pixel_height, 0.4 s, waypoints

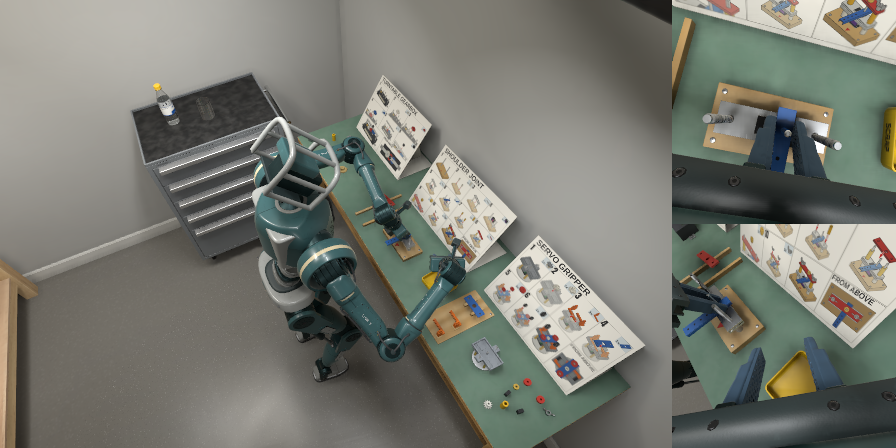R 301 1282 788, 5 70 71, 100 1 -8, 45. L 187 1353 947, 41 89 19, 43 -1 -90, 20. Base. Camera 1427, -5 80 60, 100 6 0

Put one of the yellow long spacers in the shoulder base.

R441257145 L404233077500500500509 B500500500
